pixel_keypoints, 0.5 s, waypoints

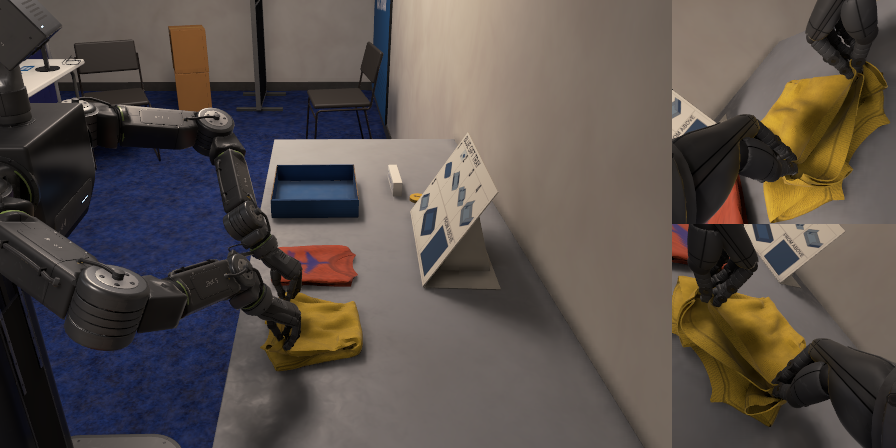R -105 234 1182, -1 89 46, 95 -14 29, 0, tips 12 35 104, 18 41 105, 4 41 106, -10 38 102, -23 40 92. L -111 167 1317, 0 89 46, -96 -13 23, 0, tips 13 -33 105, 19 -43 106, 3 -39 106, -11 -38 102, -23 -40 92. Base. Camera 808, 1 -89 -46

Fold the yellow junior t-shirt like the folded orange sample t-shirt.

R449586493445661494454659494t506535477i496478488m501487493r500500500l500500500 L450530494448599495456601495t505460474i495525486m502513492r500499500l500500500 B500500500
